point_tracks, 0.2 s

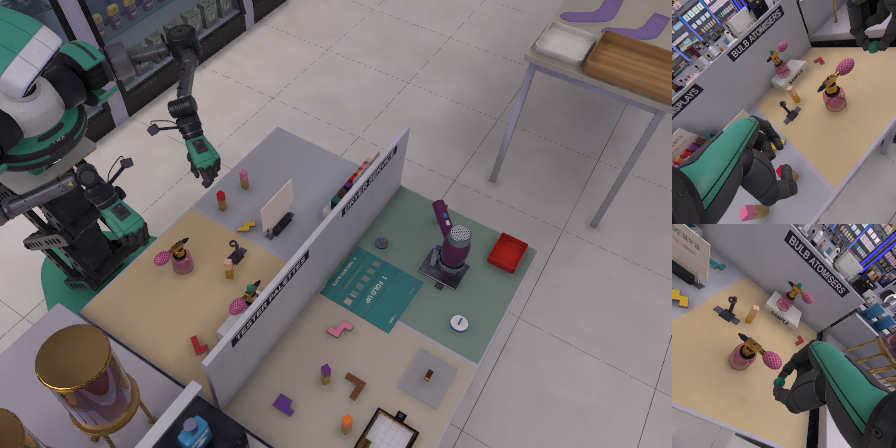R -521 43 1546, -5 63 78, 81 48 -33, 2, tips 15 35 124, 16 60 125, 7 44 64, -10 41 57, -22 41 52. L -392 -122 1701, -10 68 73, -61 -62 49, 13, tips 17 -27 106, 17 -67 107, 7 -44 74, -10 -40 66, -21 -39 60. Base. Camera 1397, 3 -63 -78
0: (127.9, 210.1, 1.453)
1: (135.3, 237.3, 1.550)
2: (141.1, 241.3, 1.543)
3: (0.015, 0.035, 0.124)
4: (0.016, 0.060, 0.125)
5: (0.007, 0.044, 0.064)
6: (-0.010, 0.041, 0.057)
7: (-0.022, 0.041, 0.052)
10: (197.6, 149.5, 1.613)
11: (197.7, 177.8, 1.709)
12: (203.4, 184.5, 1.693)
13: (0.017, -0.027, 0.106)
14: (0.017, -0.067, 0.107)
15: (0.007, -0.044, 0.074)
16: (-0.010, -0.040, 0.066)
17: (-0.021, -0.039, 0.060)
base: (0.000, 0.000, 0.000)

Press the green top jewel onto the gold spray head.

0: (141.3, 204.4, 1.447)
1: (147.9, 232.4, 1.543)
2: (153.7, 235.7, 1.538)
3: (0.017, 0.051, 0.118)
4: (0.019, 0.044, 0.119)
5: (0.007, 0.045, 0.063)
6: (-0.011, 0.042, 0.057)
7: (-0.021, 0.041, 0.051)
10: (201.3, 137.7, 1.647)
11: (202.5, 165.1, 1.745)
12: (207.6, 171.9, 1.728)
13: (0.017, -0.026, 0.107)
14: (0.017, -0.066, 0.107)
16: (-0.010, -0.041, 0.066)
